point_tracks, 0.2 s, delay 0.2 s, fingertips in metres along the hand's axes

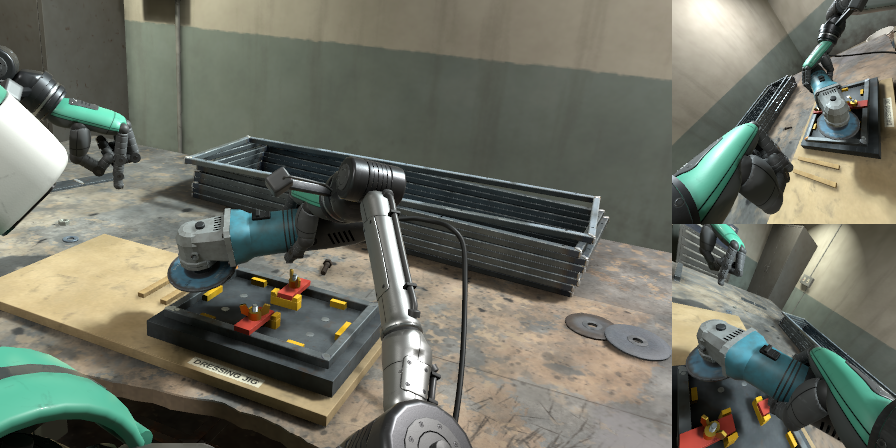R -63 33 907, -32 76 56, -26 -64 72, 21, tips 22 29 122, 19 71 124, 4 58 122, -12 64 120, -27 68 109. L -326 -64 951, 16 90 41, -93 27 -23, 0, tips 21 -44 80, 18 -45 124, 6 -44 74, -10 -40 66, -23 -38 60. Base. Camera 500, 7 -93 -35
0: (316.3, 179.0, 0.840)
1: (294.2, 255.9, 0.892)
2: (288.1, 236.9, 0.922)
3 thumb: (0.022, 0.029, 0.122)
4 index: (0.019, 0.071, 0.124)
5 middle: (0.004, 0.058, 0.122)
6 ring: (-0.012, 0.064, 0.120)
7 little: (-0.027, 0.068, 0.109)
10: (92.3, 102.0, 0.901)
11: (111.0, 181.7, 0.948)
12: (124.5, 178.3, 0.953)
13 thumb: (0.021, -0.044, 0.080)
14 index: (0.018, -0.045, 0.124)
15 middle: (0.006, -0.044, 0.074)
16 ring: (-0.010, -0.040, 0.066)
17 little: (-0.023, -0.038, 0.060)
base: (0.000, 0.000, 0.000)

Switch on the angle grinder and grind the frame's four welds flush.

0: (318.2, 175.3, 0.836)
1: (292.5, 248.6, 0.894)
2: (288.8, 236.7, 0.912)
3 thumb: (0.024, 0.064, 0.106)
4 index: (0.020, 0.051, 0.119)
5 middle: (0.004, 0.058, 0.121)
7 little: (-0.028, 0.067, 0.109)
10: (91.2, 101.3, 0.899)
11: (110.1, 181.2, 0.947)
12: (123.6, 177.8, 0.951)
14 index: (0.017, -0.047, 0.124)
16 ring: (-0.010, -0.040, 0.067)
